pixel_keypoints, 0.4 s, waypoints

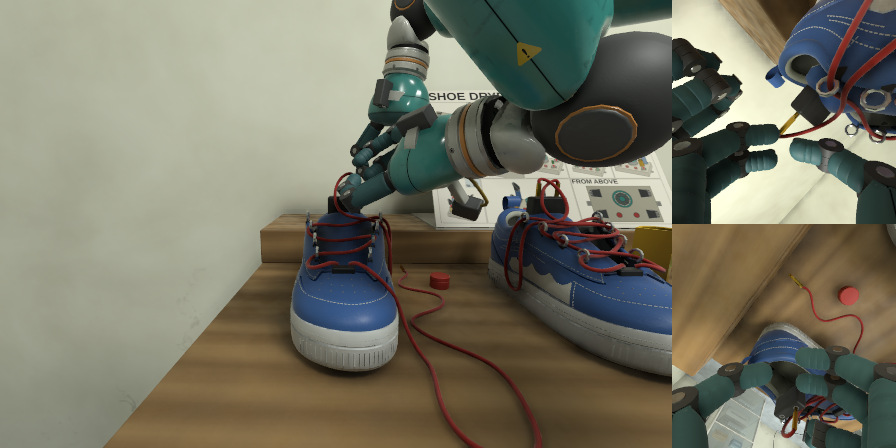R 66 -56 426, -18 97 17, 68 25 -69, 18, tips 0 -18 129, 12 17 131, -12 17 131. L 23 -60 363, -57 4 82, -57 70 -43, 8, tips 0 13 129, 12 -12 130, -12 -12 130. Base. Head 0 10. Camera 158, 0 -98 -17

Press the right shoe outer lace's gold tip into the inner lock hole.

R562314500533438504555445496t500500500i500499499m500500500 L598388488508415490520406484t500495497i500505498m500504498 E501500
